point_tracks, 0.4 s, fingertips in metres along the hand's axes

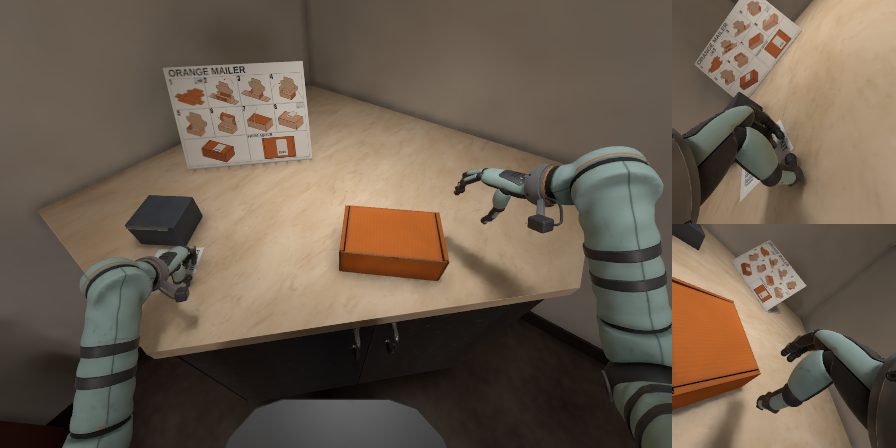R 273 -40 520, -13 48 87, -48 -79 37, 63, tips 12 1 105, 17 77 105, 3 77 105. L -337 112 612, -1 54 84, 3 84 -54, 15, tips 14 -20 91, 14 -58 92, 5 -37 62. Base. Head 0 45. Camera 533, 0 -67 -74
0: (514.9, 161.9, 0.416)
1: (485.9, 219.6, 0.504)
2: (457.8, 187.8, 0.535)
3 thumb: (0.012, 0.001, 0.105)
4 index: (0.017, 0.077, 0.105)
5 middle: (0.003, 0.077, 0.105)
10: (163.9, 246.8, 0.511)
11: (189.8, 277.5, 0.603)
12: (193.8, 263.5, 0.622)
13 thumb: (0.014, -0.020, 0.091)
14 index: (0.014, -0.058, 0.092)
15 middle: (0.005, -0.037, 0.062)
base: (0.000, 0.000, 0.000)
head: (0.001, 0.780)

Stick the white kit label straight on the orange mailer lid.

0: (515.6, 162.1, 0.415)
1: (486.4, 219.8, 0.503)
2: (458.2, 188.0, 0.534)
3 thumb: (0.012, 0.002, 0.105)
4 index: (0.017, 0.077, 0.106)
5 middle: (0.004, 0.078, 0.105)
10: (165.8, 247.2, 0.517)
11: (191.1, 277.9, 0.608)
12: (195.0, 264.0, 0.627)
13 thumb: (0.014, -0.019, 0.090)
14 index: (0.014, -0.059, 0.092)
